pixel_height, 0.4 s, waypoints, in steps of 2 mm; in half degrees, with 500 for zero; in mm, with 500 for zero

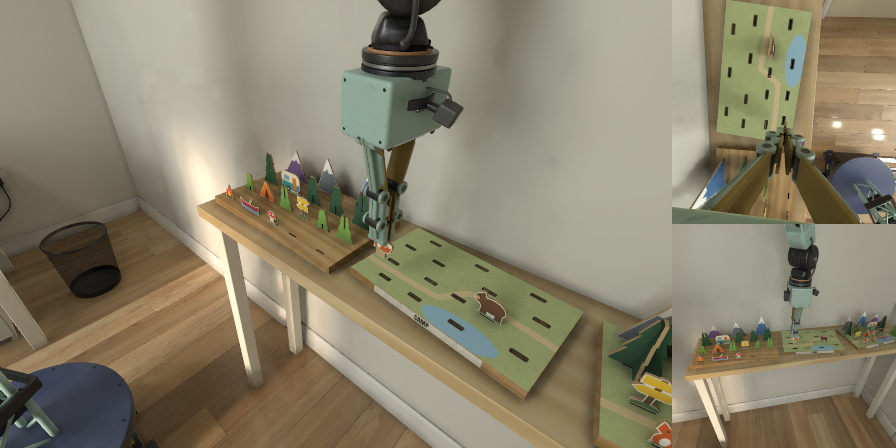R 75 304 460, 0 100 5, -74 3 -67, 3. Camera 1184, 0 54 84, 100 0 0

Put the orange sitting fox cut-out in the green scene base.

R386237431494502500497
